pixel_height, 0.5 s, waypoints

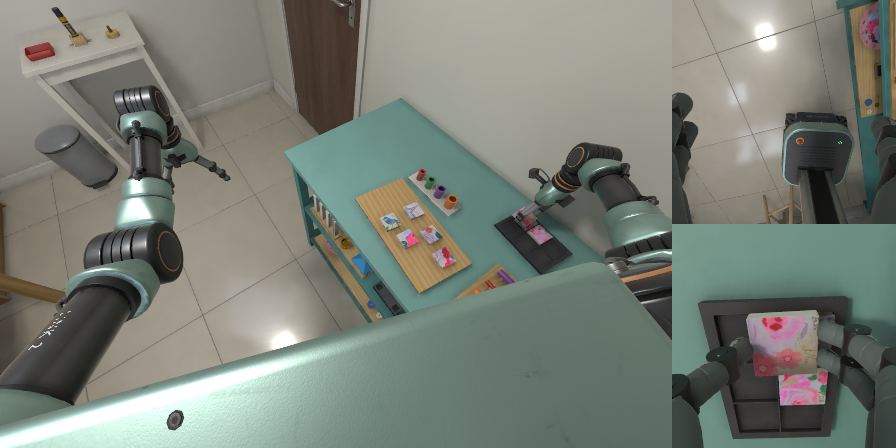R 581 674 417, 0 100 0, 88 0 48, 46, tips 0 -31 146, 12 31 147, -12 31 147. L -382 566 456, 0 100 0, 97 0 25, 126, tips 0 75 145, 12 -74 147, -12 -74 147. Base. Camera 727, 0 87 50, 100 0 0

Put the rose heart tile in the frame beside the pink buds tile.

R526214053500500500485t500509498i500492499m500493499 L197181163500500500500 B425470494
